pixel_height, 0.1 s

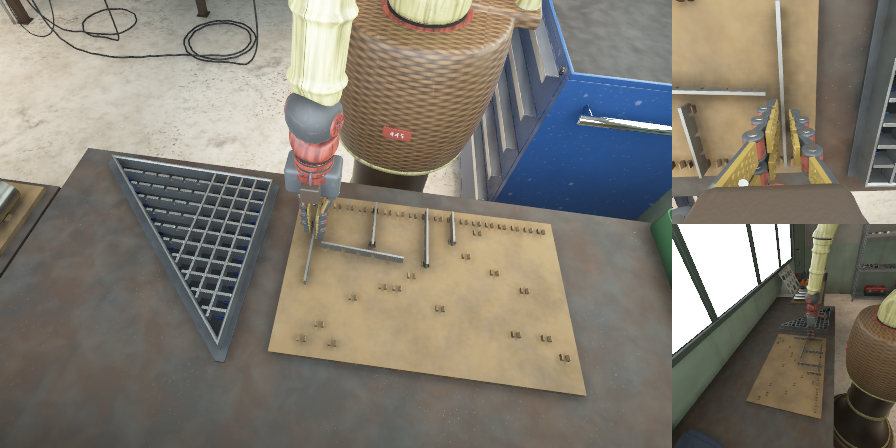R -16 667 451, 0 100 0, -99 0 13, 12. Camera 714, 3 83 56, 100 -4 0

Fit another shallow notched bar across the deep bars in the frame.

R313223046500500500488
